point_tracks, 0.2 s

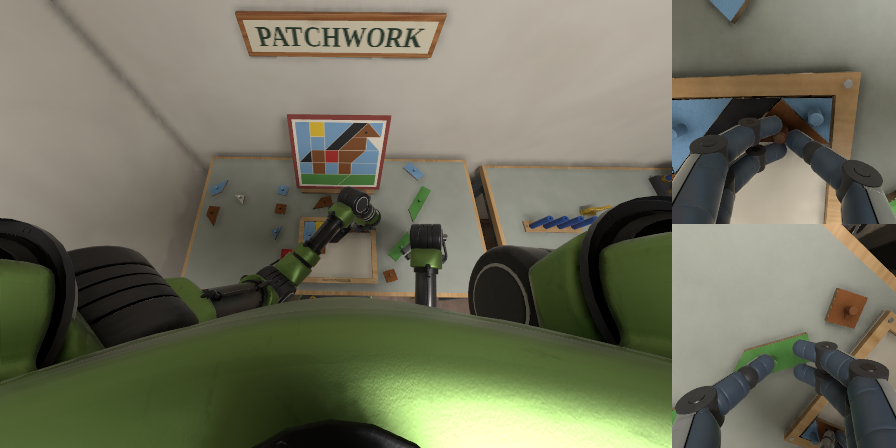R 270 95 809, -10 43 90, -79 52 -33, 16, tips 0 -17 145, 12 16 147, -12 15 146. L 98 16 892, -11 33 94, 98 18 5, 0, tips 0 10 145, 12 -10 147, -12 -4 145. Base. Head -2 69. Camera 1674, 0 -36 -93
0: (424.8, 236.9, 0.702)
1: (413.0, 246.6, 0.815)
2: (406.3, 252.1, 0.804)
3: (0.000, -0.017, 0.145)
4: (0.012, 0.016, 0.147)
5: (-0.012, 0.015, 0.146)
10: (367.0, 216.2, 0.780)
11: (362.2, 227.6, 0.893)
12: (357.2, 226.6, 0.892)
13: (0.000, 0.010, 0.145)
14: (0.012, -0.010, 0.147)
15: (-0.012, -0.004, 0.145)
base: (0.000, 0.000, 0.000)
head: (-0.037, 1.199)

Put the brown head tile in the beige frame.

0: (424.8, 236.9, 0.702)
1: (413.0, 246.7, 0.815)
2: (406.3, 252.2, 0.804)
4: (0.012, 0.017, 0.147)
10: (366.9, 216.2, 0.780)
11: (362.1, 227.5, 0.893)
12: (357.2, 226.6, 0.892)
13: (0.000, 0.008, 0.144)
14: (0.012, -0.008, 0.146)
